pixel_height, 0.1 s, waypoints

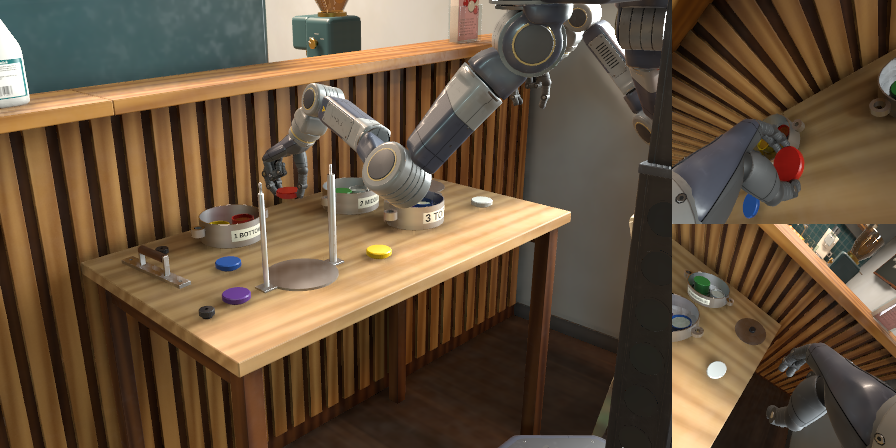R 473 323 1748, 0 100 0, -68 0 73, 53, tips 15 13 124, 24 81 125, 6 81 125, -10 40 66, -22 39 59. L -117 459 1492, 0 100 0, 82 0 -58, 48, tips 15 -16 124, 24 -78 125, 7 -79 125, -10 -42 56, -22 -41 51. Base. Camera 579, -1 34 94, 100 2 0

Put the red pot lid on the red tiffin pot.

R529100256500500500499t500500500i500500500m500500500r500500500l500500500 L287189120501500500486t501486498i499509499m500507499r500499499l500499499 B540542441
